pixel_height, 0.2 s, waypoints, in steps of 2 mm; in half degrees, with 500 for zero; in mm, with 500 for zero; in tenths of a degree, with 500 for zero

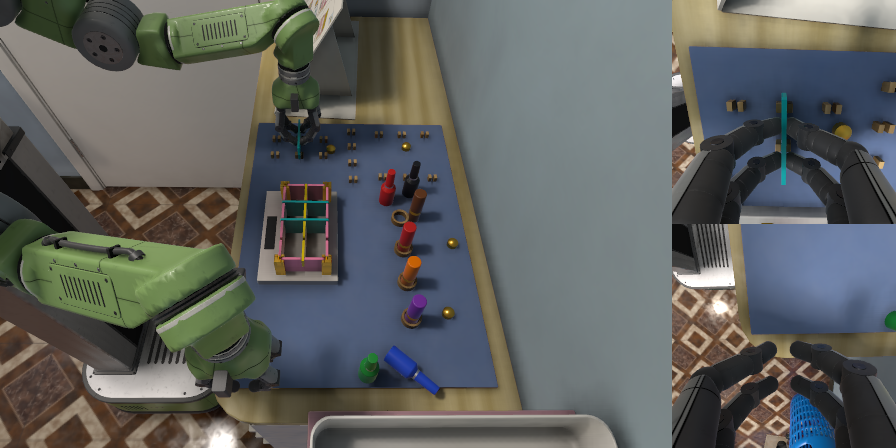R -109 572 139, 0 100 0, 100 0 1, 11, tips 18 -14 147, 18 13 146, -18 14 146, -18 -14 146. L -66 633 658, 0 100 0, 100 0 1, 0, tips 18 6 146, 18 -7 145, -18 -6 146, -18 7 146. Base. Camera 1570, 2 83 55, 100 -2 0

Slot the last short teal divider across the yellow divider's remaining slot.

R244370499500500499501t500500500i500499500m500500500r500501500 L297120500500480500500t500471481i500538472m500540469r500461471
